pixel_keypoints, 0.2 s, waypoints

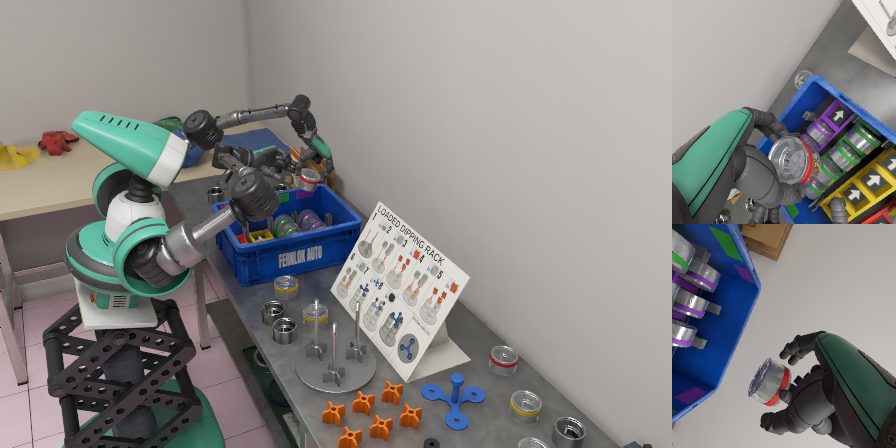R -130 -146 1876, 90 44 -3, 25 -46 85, 74, tips 15 2 124, 24 91 125, 6 91 126, -10 40 66, -21 39 59. L -76 -149 1873, -36 76 54, -90 -15 -40, 60, tips 15 -9 125, 24 -83 125, 6 -84 125, -10 -43 56, -22 -42 51. Base. Camera 1059, 1 -87 -49

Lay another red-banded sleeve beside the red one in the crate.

R424396497454433495465412499t500500500i500500500m500500500r500500500l500500499 L488375499464421500483427497t501480498i499511499m500510498r500500500l501501501 B500500500
